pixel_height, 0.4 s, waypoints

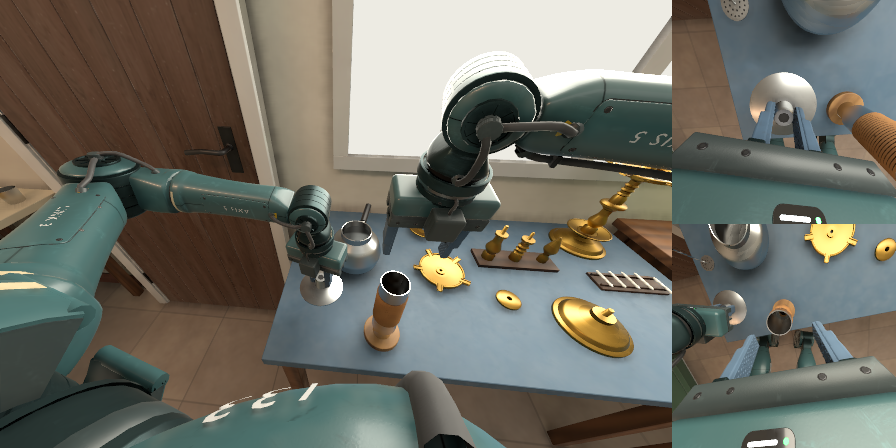R 123 250 239, 1 98 18, 100 0 -8, 76. L -34 421 306, 3 100 9, 93 0 -37, 26. Base. Camera 549, 0 65 76, 100 0 0

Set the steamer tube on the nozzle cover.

R395265246519474501500 L340220196501500500475 B500500500
